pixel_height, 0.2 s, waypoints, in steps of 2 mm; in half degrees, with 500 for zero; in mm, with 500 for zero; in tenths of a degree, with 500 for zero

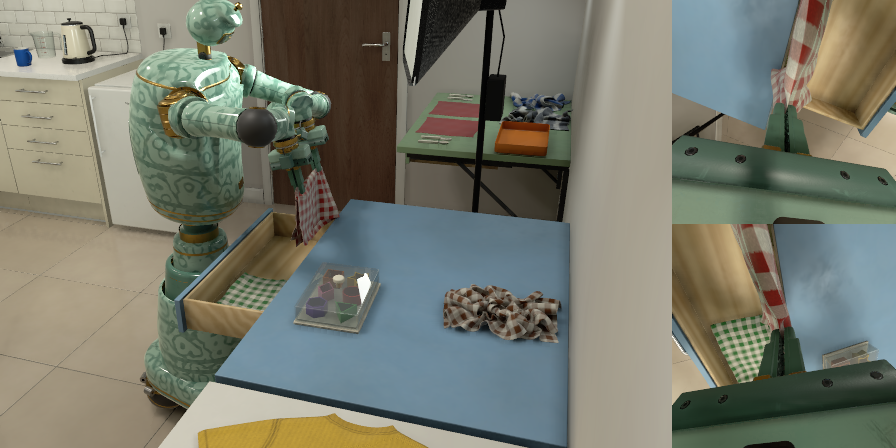R -117 693 1701, 22 97 -7, 94 -23 -25, 4. L -73 690 1869, 24 97 -6, -93 25 26, 2. Base. Camera 1638, -1 43 90, 100 2 0

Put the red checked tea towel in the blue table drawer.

R296196461501497503501 L315173462499503496502 B500500500
